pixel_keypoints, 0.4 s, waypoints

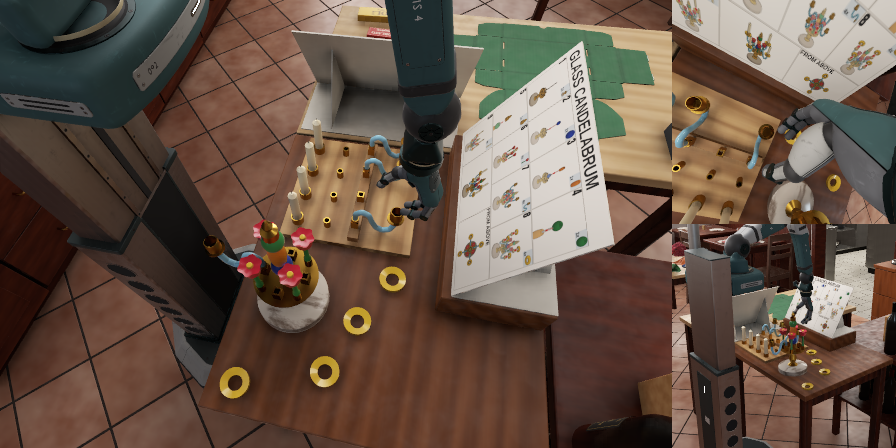R 112 -53 740, -50 16 85, 71 64 29, 54, tips 15 13 125, 24 81 125, 7 81 125. Base. Camera 799, -5 -52 -86

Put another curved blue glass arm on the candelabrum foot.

R606439594546460564575487575t500500500i500500501m500500500 B500500500
